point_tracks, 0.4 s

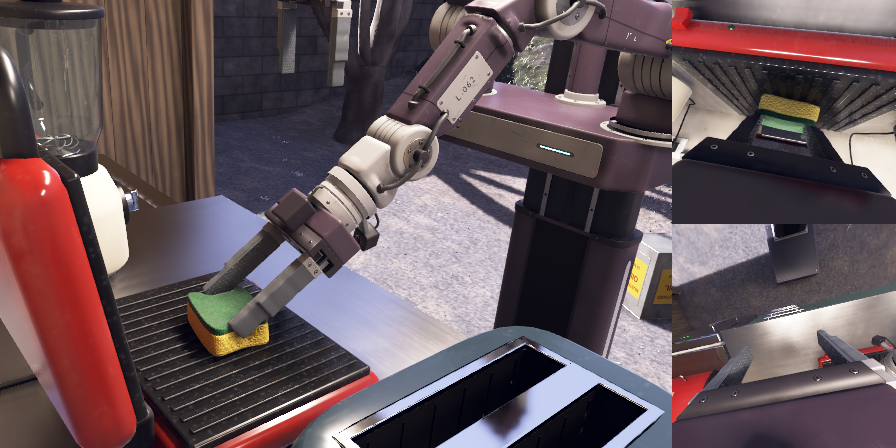R -39 -233 945, -7 92 38, 64 33 -69, 110. L -115 88 669, -72 67 -15, 50 36 -79, 69. Camera 428, 7 -92 -38
0: (313.3, -13.7, 0.900)
1: (284.2, 63.8, 0.990)
2: (336.5, 77.3, 0.900)
10: (309.9, 229.6, 0.687)
11: (244.5, 324.5, 0.634)
12: (214.6, 286.2, 0.704)

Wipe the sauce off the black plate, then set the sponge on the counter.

0: (311.6, -13.5, 0.903)
1: (282.8, 63.8, 0.993)
2: (334.7, 77.1, 0.903)
10: (323.3, 231.9, 0.691)
11: (259.7, 326.4, 0.638)
12: (228.5, 288.9, 0.707)
